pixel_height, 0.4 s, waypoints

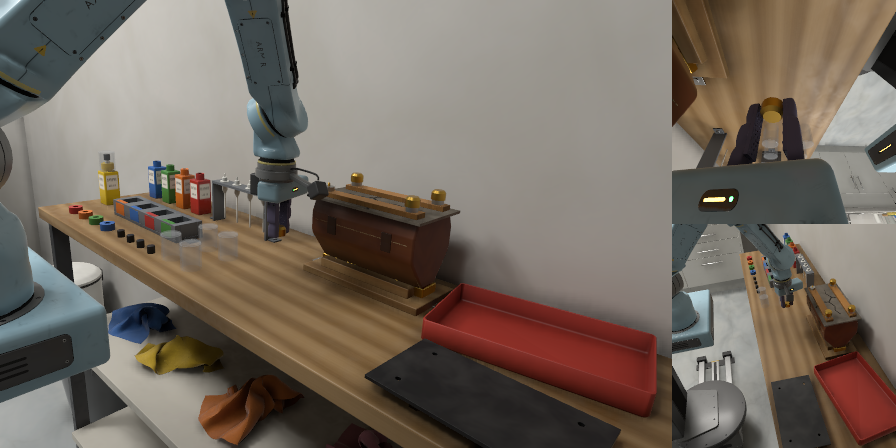R -92 244 776, -1 100 -1, -43 -1 -90, 24. Base. Camera 350, 1 28 96, 100 -5 0

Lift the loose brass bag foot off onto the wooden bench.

R273269029500532499476 B500500500
